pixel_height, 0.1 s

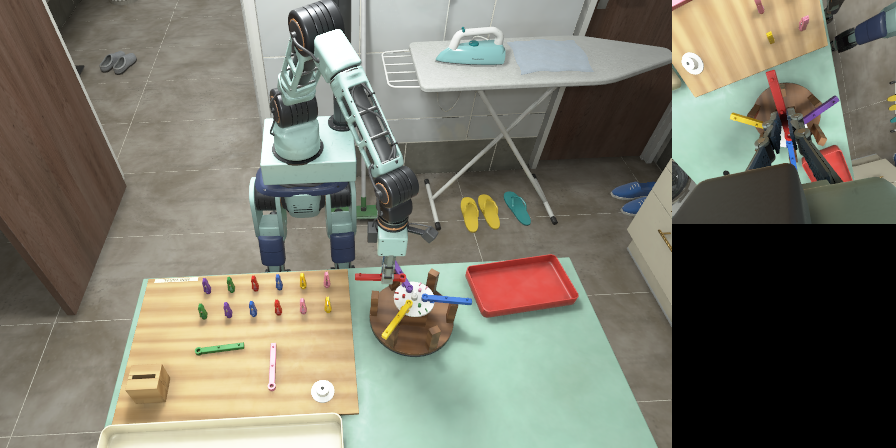R 101 941 699, -1 100 1, 3 -1 100, 13. Base. Camera 1131, -2 74 67, 100 2 0

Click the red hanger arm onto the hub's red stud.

R390279168499509499487 B500500500
